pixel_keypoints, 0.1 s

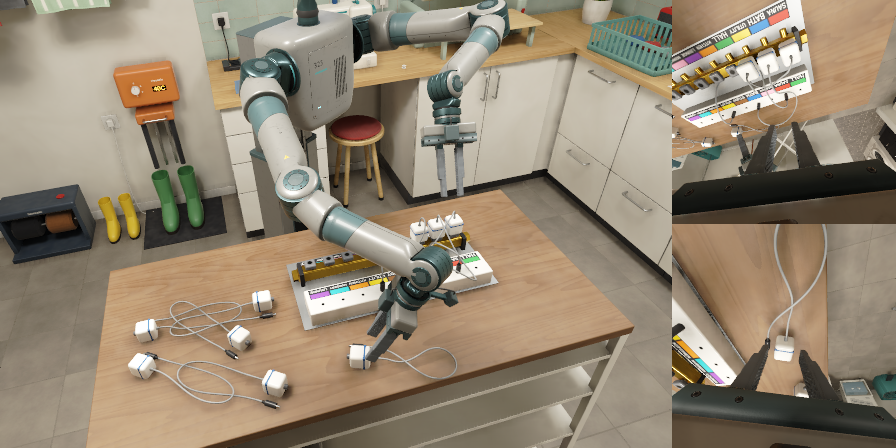R 82 266 1080, -37 70 61, -10 62 -78, 57. L 289 -80 1212, 8 100 5, 100 -8 0, 29. Base. Camera 949, -5 -79 -62

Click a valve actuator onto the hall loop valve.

R556637511533662510531704511 L611378500 B500500500
